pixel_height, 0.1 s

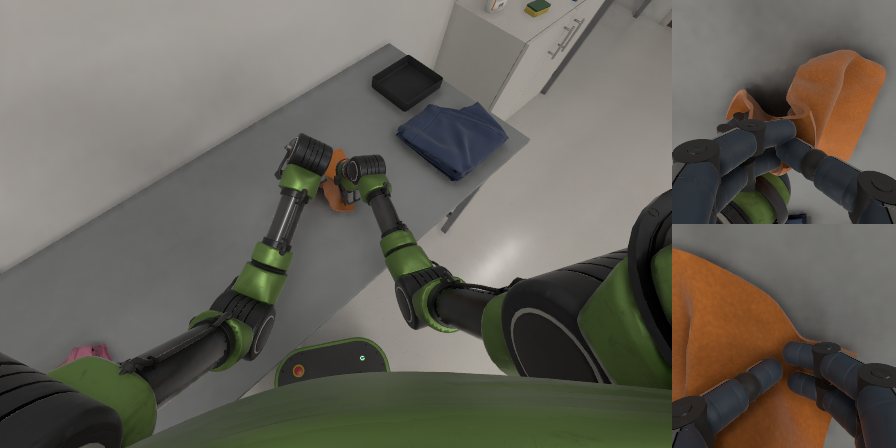R 31 866 525, -5 100 -2, 49 1 -87, 1, tips 0 -10 144, 12 8 144, -12 9 145. L -59 718 500, 14 97 18, -52 -8 85, 0, tips 0 4 140, 12 -1 142, -12 -8 145. Base. Camera 883, 0 90 44, 100 0 0

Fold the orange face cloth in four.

R345197013500500500509t500495501i500506502m500504501 L313175165t500484491i500510495m500518492 B500500500
